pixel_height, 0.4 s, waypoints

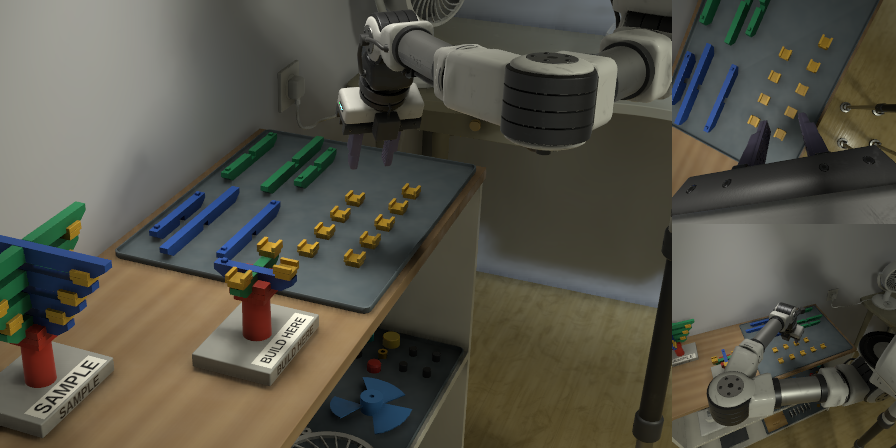R 53 658 1483, -11 93 36, 97 1 26, 40. Base. Camera 814, 0 46 89, 100 -1 0

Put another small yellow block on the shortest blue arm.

R402156097500555499500 B500500500
